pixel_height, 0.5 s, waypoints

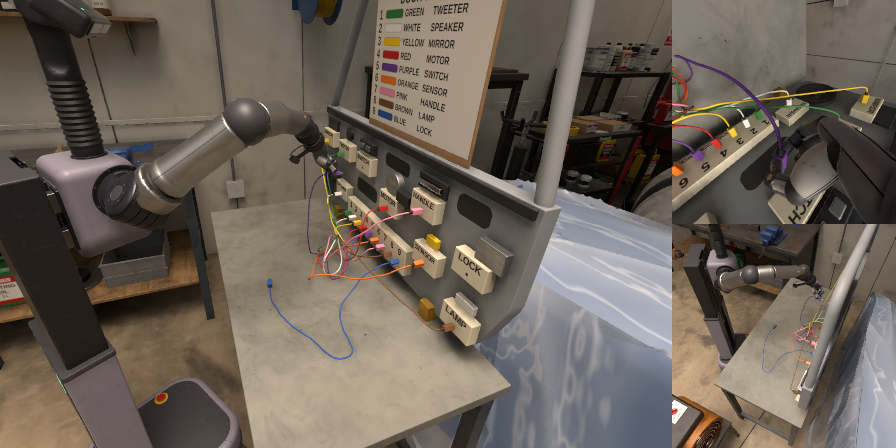R 11 380 1024, 72 67 -14, -18 39 90, 4, tips 16 26 91, 16 48 93, 5 37 53, -8 36 47. Base. Camera 673, 1 48 88, 100 -3 0

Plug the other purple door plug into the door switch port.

R350168298497477499496t502523484i505478482m500500500r500500500 B500500500
